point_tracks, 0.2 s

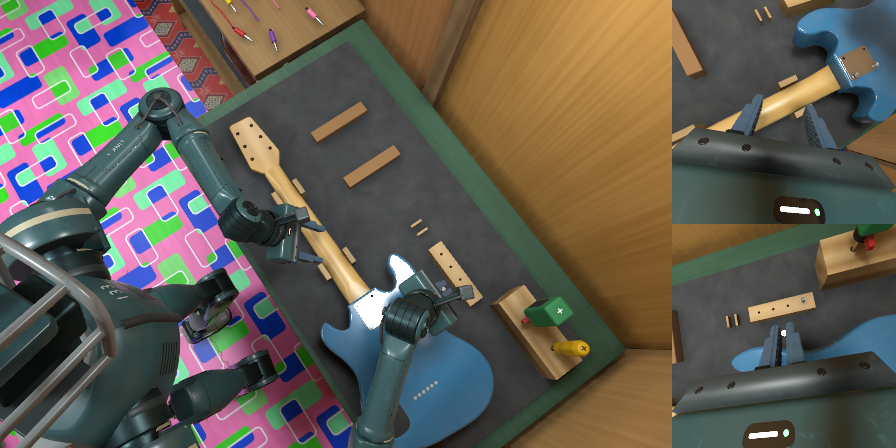R 215 132 972, 48 -12 87, 56 81 -20, 8. L -40 42 1025, 64 23 73, -7 97 -25, 56. Base. Camera 1128, 0 -24 -97
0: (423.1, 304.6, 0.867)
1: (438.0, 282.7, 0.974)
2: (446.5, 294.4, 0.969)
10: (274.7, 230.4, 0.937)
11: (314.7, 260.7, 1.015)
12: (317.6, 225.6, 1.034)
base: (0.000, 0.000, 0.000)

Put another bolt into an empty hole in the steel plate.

0: (396.0, 315.8, 0.862)
1: (414.0, 293.2, 0.969)
2: (421.6, 304.0, 0.964)
10: (274.8, 230.3, 0.937)
11: (314.7, 260.7, 1.016)
12: (317.7, 225.5, 1.034)
